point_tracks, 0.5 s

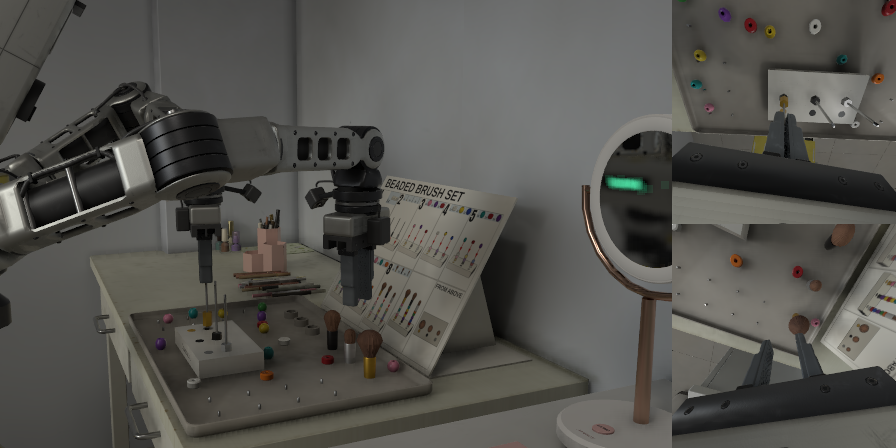R 31 100 1025, 1 99 16, 52 -14 84, 31. L -217 85 1189, 1 99 15, 24 15 -96, 3. Base. Camera 1147, 0 -99 -16
0: (356.5, 210.2, 1.005)
1: (347.6, 297.1, 1.003)
2: (365.1, 289.1, 1.046)
10: (202.4, 202.3, 1.171)
11: (205.3, 275.3, 1.178)
12: (204.4, 272.3, 1.200)
base: (0.000, 0.000, 0.000)

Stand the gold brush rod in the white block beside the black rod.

10: (202.7, 211.7, 1.173)
11: (205.6, 284.4, 1.182)
12: (204.8, 281.6, 1.201)
